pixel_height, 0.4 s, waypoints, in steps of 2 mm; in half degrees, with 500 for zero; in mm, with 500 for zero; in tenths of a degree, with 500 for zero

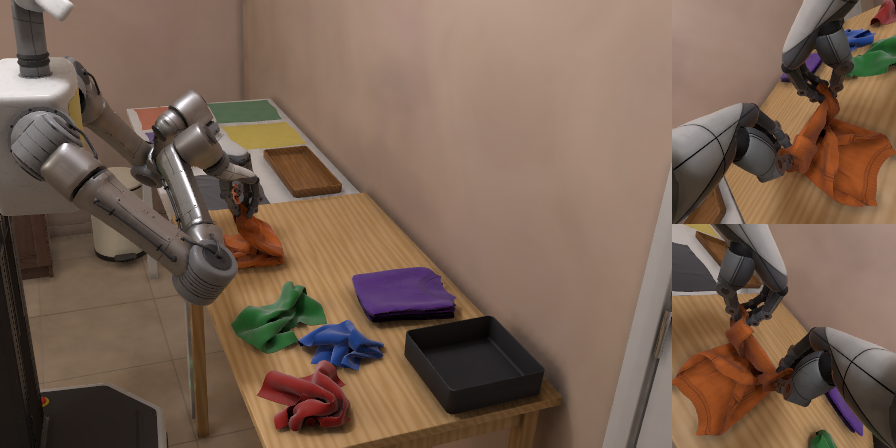R -203 816 1706, 5 100 -2, 77 -3 64, 1, tips 18 46 131, 24 63 135, 6 63 135, -11 59 131. L -234 816 1833, 4 100 3, -98 3 22, 1, tips 18 -45 132, 25 -63 135, 6 -62 135, -11 -59 131. Base. Camera 1747, 2 44 90, 100 -4 0

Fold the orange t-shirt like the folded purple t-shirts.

R229224448501500495499t500508497i499492497m501496498r500500500 L223202449503499495499t500490496i499508497m500504498r500500500 B500500500
